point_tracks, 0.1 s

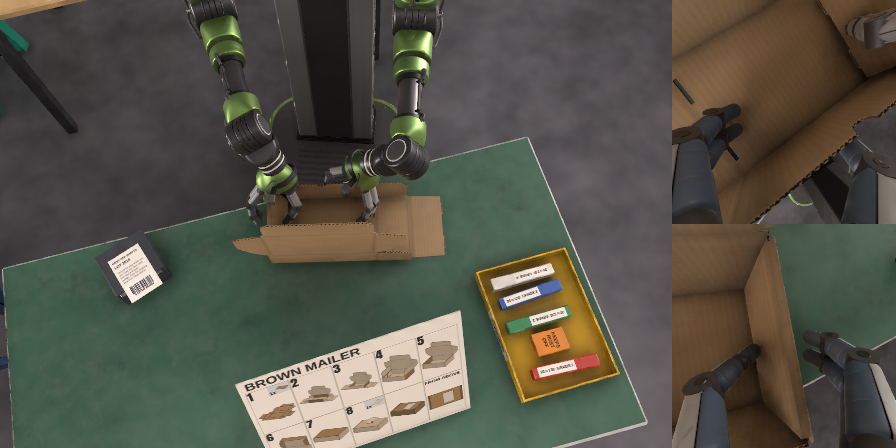R -148 -13 1483, -17 74 65, -99 -13 -11, 45, tips 0 -35 146, 12 28 147, -12 27 147. L 21 -52 1502, -31 57 76, -77 -62 15, 92, tips 0 55 146, 12 -54 147, -12 -54 147. Base. Camera 2210, -4 -37 -93
0: (276.3, 176.0, 1.405)
1: (284.7, 219.1, 1.486)
2: (256.3, 215.3, 1.480)
3: (0.000, -0.035, 0.146)
4: (0.012, 0.028, 0.147)
5: (-0.012, 0.027, 0.147)
10: (361.5, 168.2, 1.411)
11: (325.5, 186.0, 1.511)
12: (362.7, 215.7, 1.494)
13: (0.000, 0.055, 0.146)
14: (0.012, -0.054, 0.147)
15: (-0.012, -0.054, 0.147)
base: (0.000, 0.000, 0.000)

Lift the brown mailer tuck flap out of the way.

0: (276.8, 178.9, 1.406)
1: (283.2, 221.5, 1.488)
2: (257.6, 217.8, 1.481)
3: (0.000, -0.034, 0.146)
4: (0.012, 0.024, 0.147)
5: (-0.012, 0.021, 0.147)
10: (362.6, 170.0, 1.416)
11: (325.1, 186.4, 1.515)
12: (363.5, 217.1, 1.501)
15: (-0.012, -0.062, 0.147)
